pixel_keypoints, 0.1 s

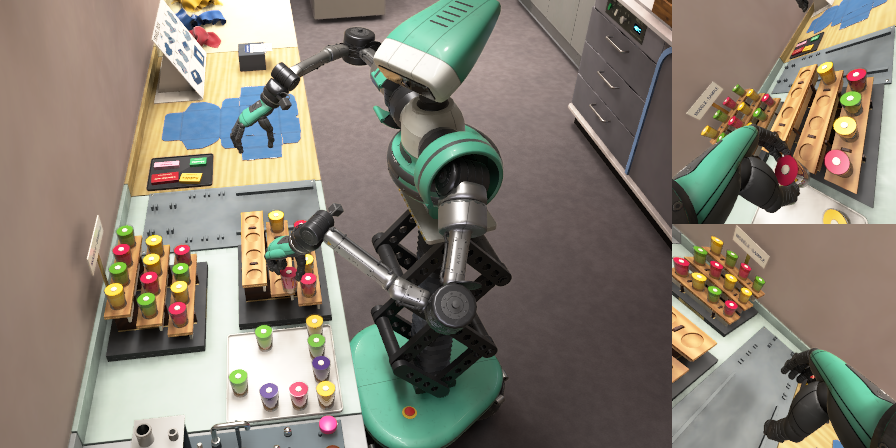R -230 -223 1935, 3 78 63, -98 15 -15, 69, tips 15 4 124, 21 89 126, 4 89 125, -13 89 122, -28 89 109. L -113 116 1634, 3 78 63, 83 33 -45, 37, tips 15 -20 124, 24 -72 126, 6 -72 125, -10 -41 58, -21 -40 52. Base. Camera 1297, -2 -77 -63

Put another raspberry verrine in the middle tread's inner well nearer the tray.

R414327500435379500402386500t500500500m500500500l500502500 L448491515457554516445543513t501488498i499505499m500507498r500500500l500500499 B500500500
